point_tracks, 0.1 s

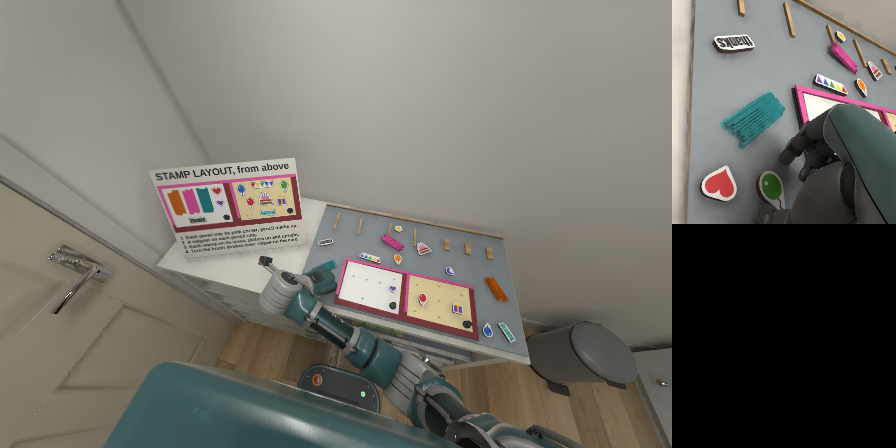R -51 192 680, 0 59 81, 72 -56 41, 25, tips 15 19 124, 15 74 125, 6 44 74, -10 40 66, -22 39 60. Base. Head 14 54. Camera 696, 0 -59 -81
0: (315.3, 269.5, 0.583)
1: (312.5, 291.3, 0.670)
2: (323.6, 281.4, 0.689)
3: (0.015, 0.019, 0.124)
4: (0.015, 0.074, 0.125)
5: (0.006, 0.044, 0.074)
6: (-0.010, 0.040, 0.066)
7: (-0.022, 0.039, 0.060)
base: (0.000, 0.000, 0.000)
head: (0.245, 0.942)

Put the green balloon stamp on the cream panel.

0: (315.7, 270.6, 0.588)
1: (312.9, 292.1, 0.676)
2: (324.0, 282.3, 0.694)
5: (0.006, 0.044, 0.075)
7: (-0.021, 0.039, 0.059)
